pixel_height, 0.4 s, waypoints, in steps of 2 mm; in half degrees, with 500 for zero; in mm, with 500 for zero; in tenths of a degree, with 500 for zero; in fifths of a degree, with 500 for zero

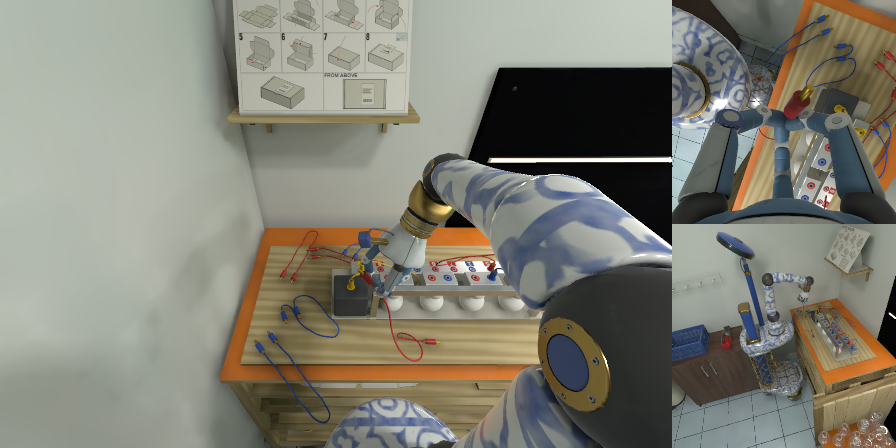R 79 444 327, -38 91 -17, 13 23 96, 0, tips 0 -5 135, 2 8 134, -8 1 135. Base. Head 0 40. Camera 1607, 0 64 76, 100 0 0

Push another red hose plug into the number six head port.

R350309531513521446501t500511492i489487488m517493487 B500500501 E500502
